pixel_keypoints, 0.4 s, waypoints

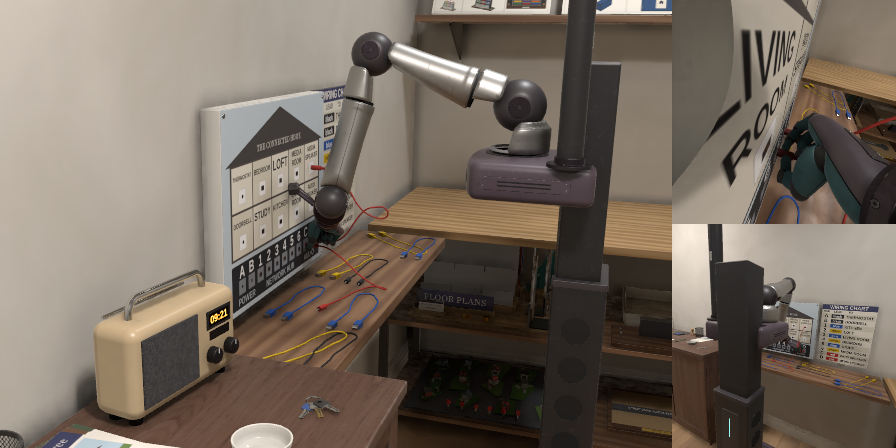R -68 61 1980, -41 78 48, 35 -35 87, 0, tips 14 36 105, 19 57 109, 7 45 63, -10 43 56, -22 42 51. Base. Camera 624, 1 -97 -24

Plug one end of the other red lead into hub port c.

R490479500469536498473530501t506517490i503482488m500500500r500500501l500500500 B500500500
